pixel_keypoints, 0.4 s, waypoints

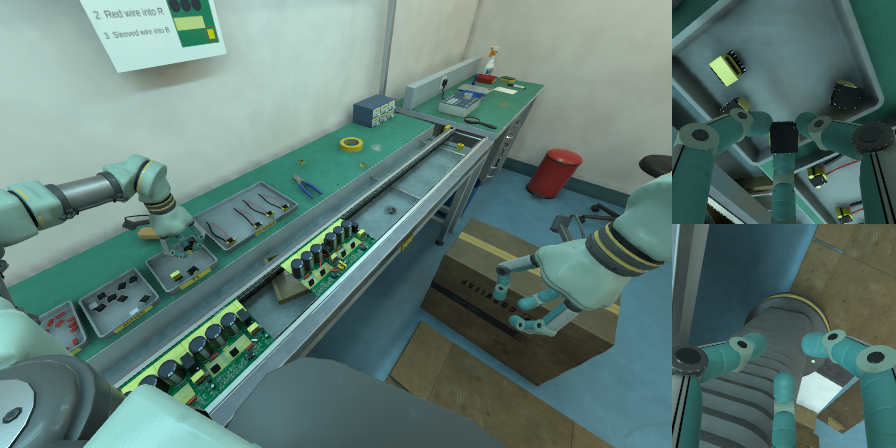R 293 133 414, -23 63 74, 67 65 -36, 32, tips 0 -24 146, 21 12 146, -21 12 147. L -413 68 710, 0 72 69, -72 -48 49, 20, tips 0 19 146, 17 -9 146, -14 -9 145. Base. Head 22 42. Camera 671, 0 -72 -69

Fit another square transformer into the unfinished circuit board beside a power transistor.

R756561517660581512683627517t500500500i500500500m500500500 L347467427364517429369524437t500492496i491508496m508505496 B500500500 E500500
